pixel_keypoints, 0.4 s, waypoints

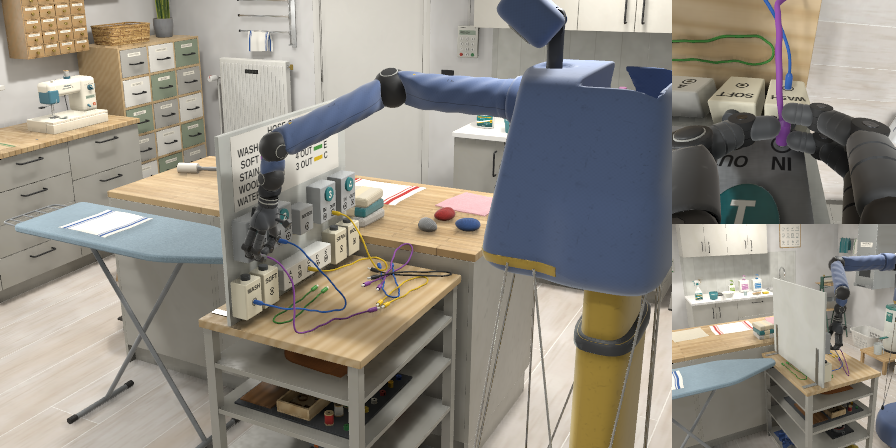R -231 102 2551, -15 90 41, -50 28 -82, 3, tips 0 -15 158, 15 7 162, -15 14 160. Base. Camera 1134, -2 -95 -32

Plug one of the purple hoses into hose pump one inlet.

R426494503422545501419548504t500521486i500481486m500482489 B500500500
